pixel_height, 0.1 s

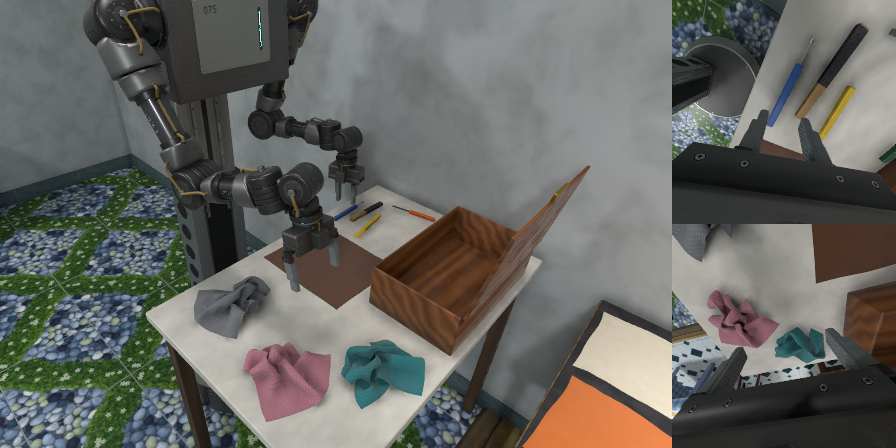R -21 628 716, 15 98 -15, 69 0 73, 110. L 61 752 1237, 3 100 -5, 88 -5 -47, 43. Base. Camera 822, 2 57 82, 100 -4 0

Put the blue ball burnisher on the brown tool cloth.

R315272194500500500500 L346197066504516502497 B500500500
